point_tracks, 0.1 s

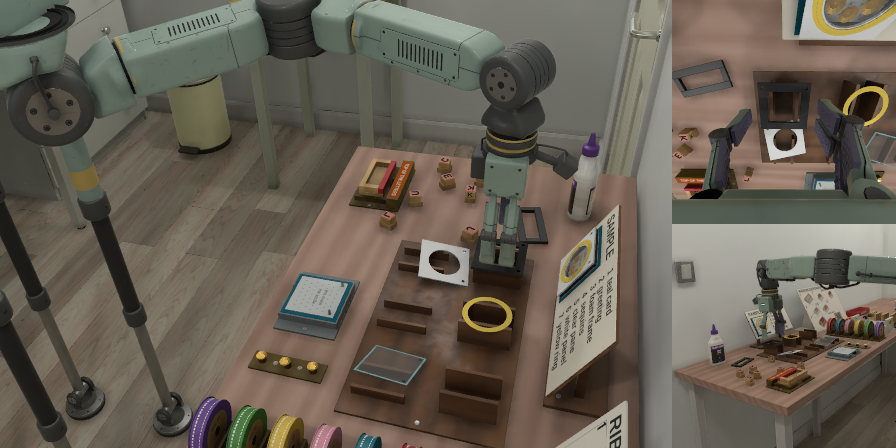R 234 16 971, 7 79 61, -31 59 -74, 80. Base. Camera 1391, -7 -79 -61
0: (507.8, 162.2, 0.898)
1: (505.3, 213.3, 1.008)
2: (495.7, 256.5, 0.934)
base: (0.000, 0.000, 0.000)

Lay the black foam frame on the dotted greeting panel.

0: (508.1, 169.7, 0.905)
1: (505.8, 219.8, 1.015)
2: (495.7, 263.1, 0.941)
